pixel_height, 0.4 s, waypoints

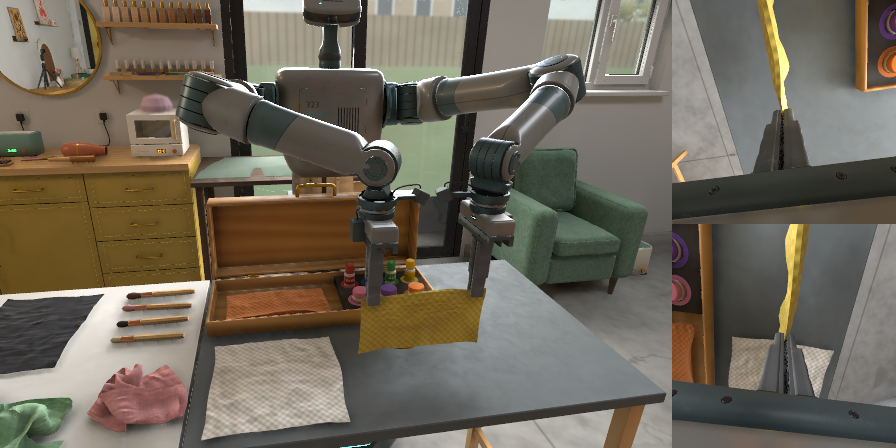R 74 432 741, 0 100 0, 16 0 -99, 2. L 279 431 774, -1 100 0, -16 0 99, 2. Base. Camera 600, 0 36 93, 100 -1 0

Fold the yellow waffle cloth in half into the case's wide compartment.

R372290181501499500499 L475282182500499500499 B500500500
